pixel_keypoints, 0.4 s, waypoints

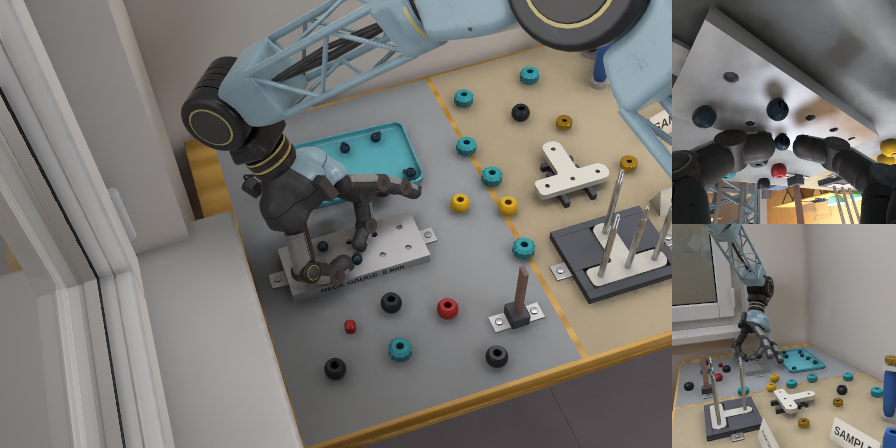R 25 43 1126, 55 66 52, 53 -75 39, 15, tips 0 -20 158, 30 116 164, 0 18 160, -30 115 164. Base. Camera 1715, -8 -62 -78

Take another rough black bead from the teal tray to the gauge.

R465441485511547487523521485t500501500i500508493m500500500r500509493 B500500500
